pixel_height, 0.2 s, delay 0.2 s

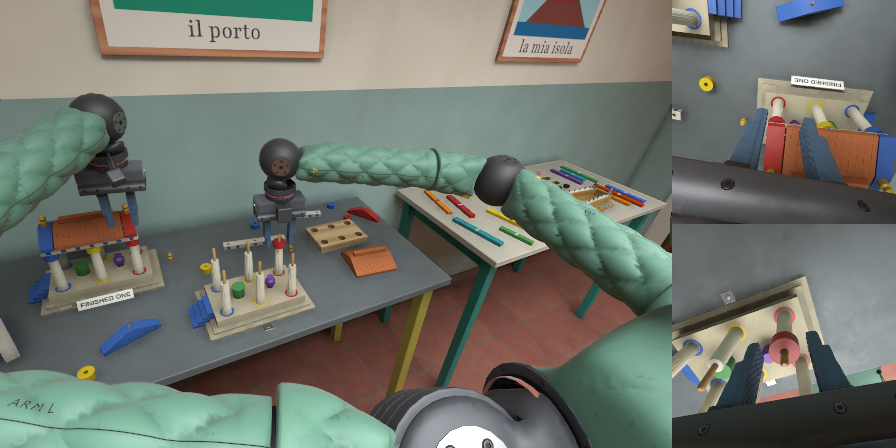R -88 519 734, 0 100 0, 92 0 38, 43. L -399 440 653, 0 100 0, -92 0 -38, 32. Camera 651, 5 53 85, 100 -9 0

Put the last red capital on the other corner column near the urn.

R278235146500500500503 L122219212
